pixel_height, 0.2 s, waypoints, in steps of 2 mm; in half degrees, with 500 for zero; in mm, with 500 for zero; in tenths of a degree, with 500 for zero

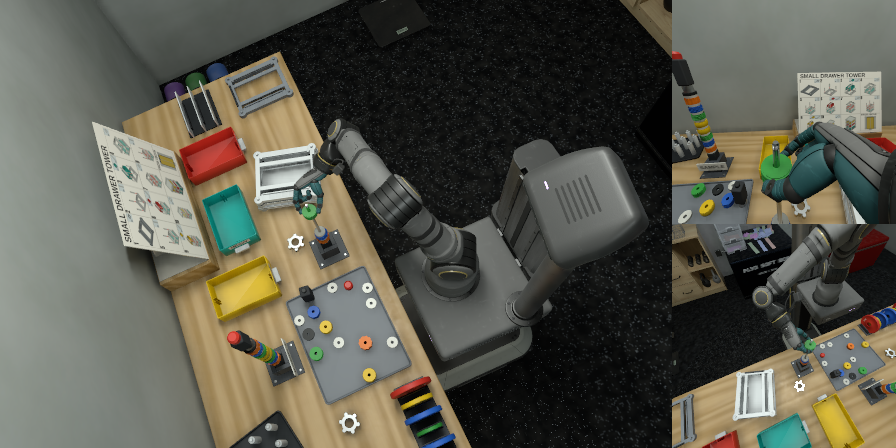R -264 1223 543, -1 71 -71, -100 0 2, 20, tips 13 17 105, 12 61 105, 6 38 53. Base. Camera 2268, -15 92 37, 99 16 0

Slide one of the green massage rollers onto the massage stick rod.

R313217493500500500485t501512498i502489498m500500500 B500500500
